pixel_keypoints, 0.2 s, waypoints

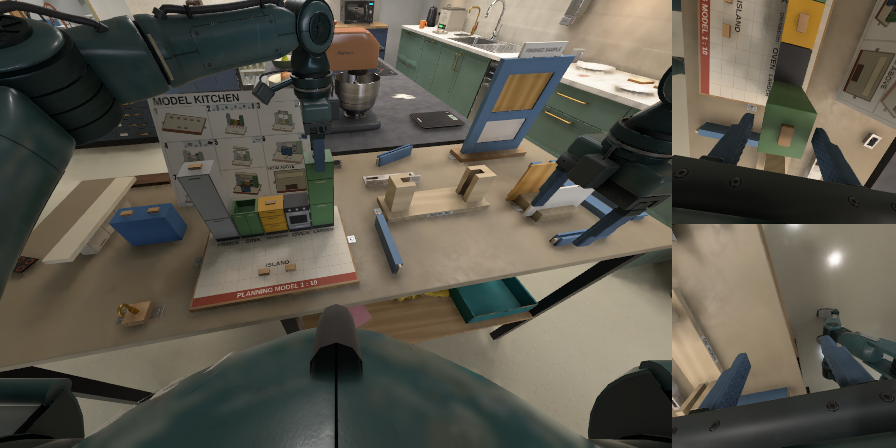R 378 -10 376, -1 68 74, 13 73 -67, 82. L -39 -145 477, 1 67 74, -18 -73 66, 68. Base. Head 0 47. Camera 465, 0 -68 -73

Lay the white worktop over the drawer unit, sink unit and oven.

R799392608717454578753512591 L466269401473361426473393414 B500500500 E498500
